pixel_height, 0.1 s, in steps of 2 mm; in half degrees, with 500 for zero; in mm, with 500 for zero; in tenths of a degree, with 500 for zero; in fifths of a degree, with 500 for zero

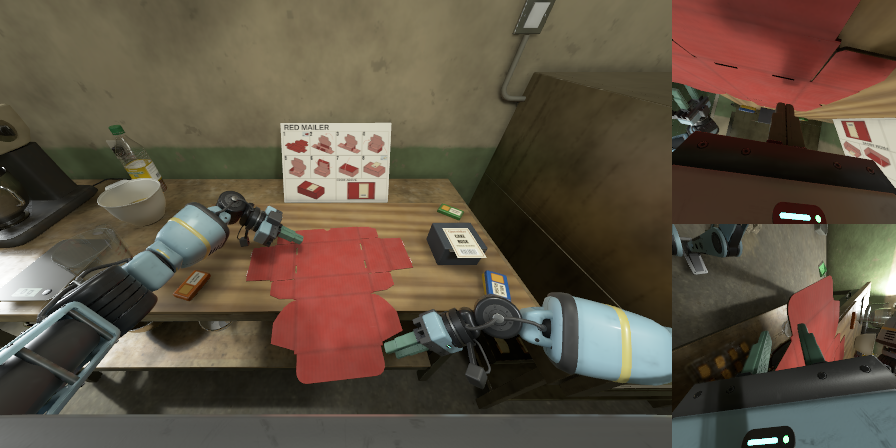R 129 526 178, -79 61 -8, -61 -79 -6, 38. L -114 490 475, 81 58 0, -1 1 100, 0. Base. Head 0 42. Camera 1428, 0 67 74, 100 0 0

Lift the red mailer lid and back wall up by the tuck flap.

R382350450 L299243458500500500505 B500500500
